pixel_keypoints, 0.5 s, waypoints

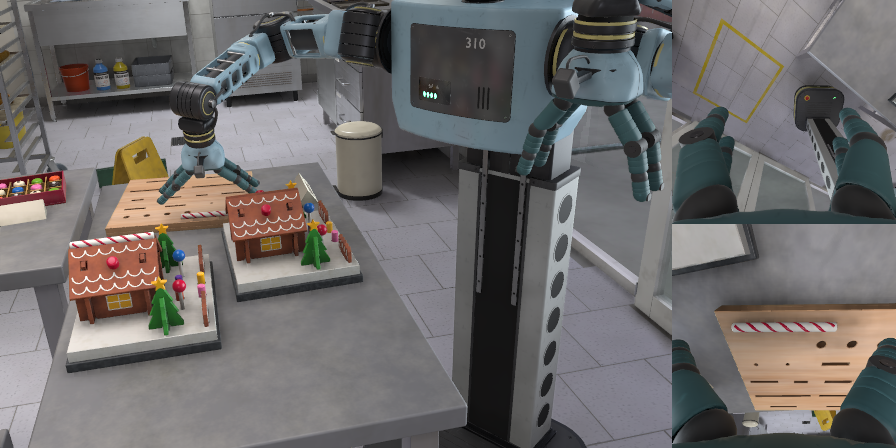R -261 -55 1383, 3 80 60, -99 8 -7, 112, tips 19 -95 113, 19 95 113, -19 95 113, -19 -95 113. L 277 -58 737, 4 91 41, -73 -25 63, 112, tips 19 66 131, 19 -66 131, -19 -66 131, -19 66 131. Base. Camera 563, -4 -91 -41

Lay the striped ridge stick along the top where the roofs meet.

R367399506407468507343475506t500501500i500500500m500500500r500500500 L761256500 B500500500
